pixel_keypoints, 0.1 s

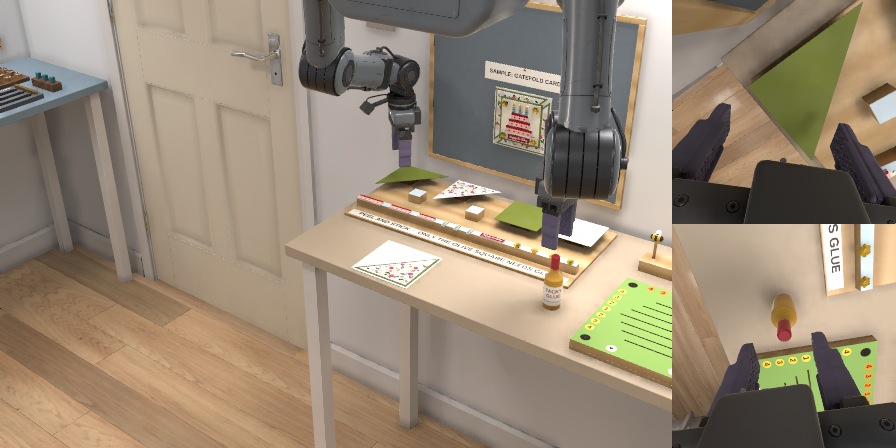R 409 21 1590, 4 87 49, 63 -40 66, 50. L 161 -174 2115, 4 87 48, 10 48 -87, 94. Base. Camera 963, -4 -87 -48

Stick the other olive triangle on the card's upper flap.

L564328501 B500500500
